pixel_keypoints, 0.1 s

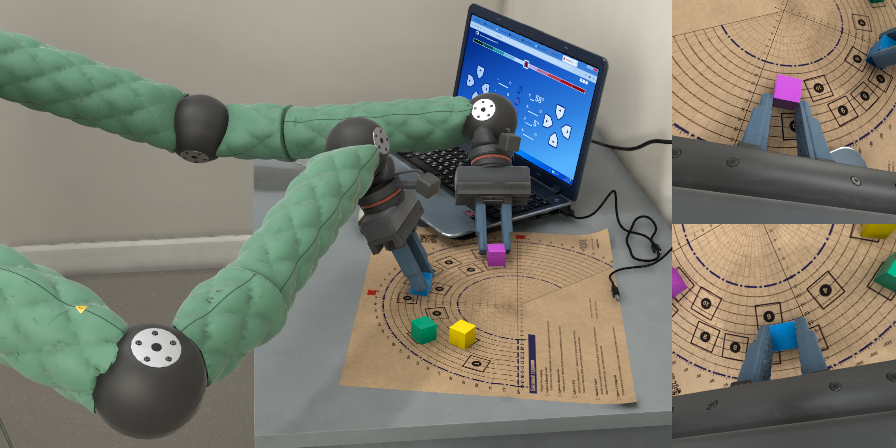R 122 75 1494, 45 86 26, -35 44 -83, 24. L 239 31 1585, -2 93 -36, -100 0 4, 24. Camera 788, -2 -89 -47

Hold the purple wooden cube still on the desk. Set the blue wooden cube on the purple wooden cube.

R548467499589565498581586501 L653421500643529500669530500
